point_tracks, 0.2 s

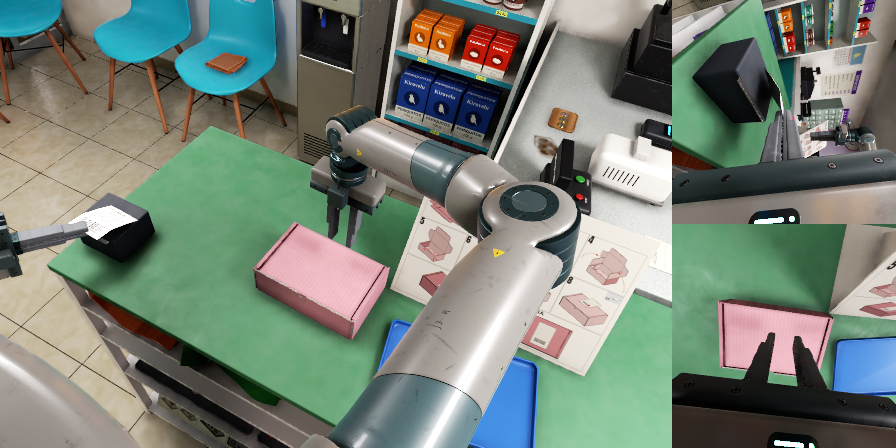R 12 23 960, -6 66 75, 86 42 -30, 30. L -519 11 975, 82 -24 52, 21 -72 -66, 0. Base. Camera 888, 6 -66 -75
0: (345.6, 192.2, 0.870)
1: (330.4, 229.4, 0.968)
2: (351.9, 239.9, 0.953)
10: (11.1, 243.7, 0.913)
11: (79.5, 224.8, 0.969)
12: (80.9, 231.9, 0.982)
base: (0.000, 0.000, 0.000)

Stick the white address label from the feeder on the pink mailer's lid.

0: (345.8, 192.1, 0.872)
1: (330.5, 229.2, 0.970)
2: (352.0, 239.7, 0.955)
10: (46.6, 246.5, 0.907)
11: (113.5, 227.7, 0.963)
12: (114.4, 234.7, 0.976)
